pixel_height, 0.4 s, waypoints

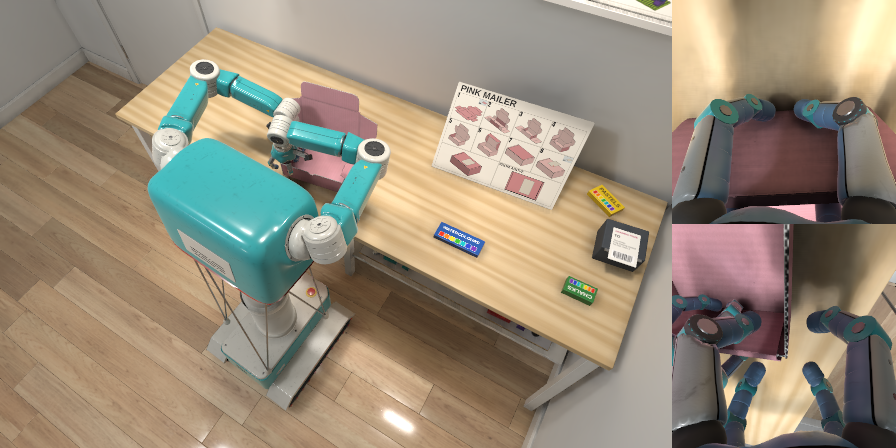R -233 1235 1031, -8 97 22, -93 1 -37, 53, tips 0 -33 123, 33 0 123, 0 33 123, -33 0 123. L -216 1305 1123, -1 100 0, -28 -1 96, 22, tips 0 20 122, 19 0 121, 0 -15 122, -14 0 122. Base. Camera 1322, -4 84 53, 100 5 0

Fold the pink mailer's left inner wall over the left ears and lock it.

R285159102500500500491t500505500i496500501m500495500r505500500 L294154017500500500521t500510501i510500501m500485501r484500500 B500500500
